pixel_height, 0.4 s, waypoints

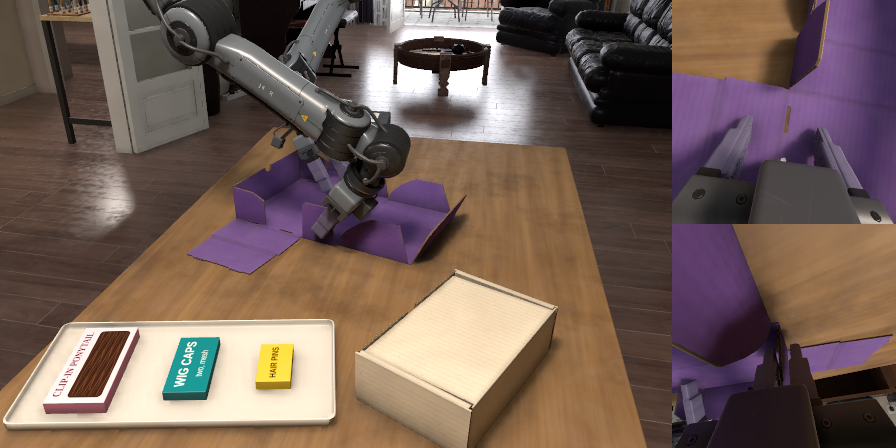R -26 515 981, -51 81 29, -49 0 -87, 16. L -5 531 1237, 45 86 -25, -49 0 -87, 70. Base. Camera 552, 0 46 89, 100 1 0

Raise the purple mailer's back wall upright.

R322225038499500499484 L335181014499500499499 B500500500
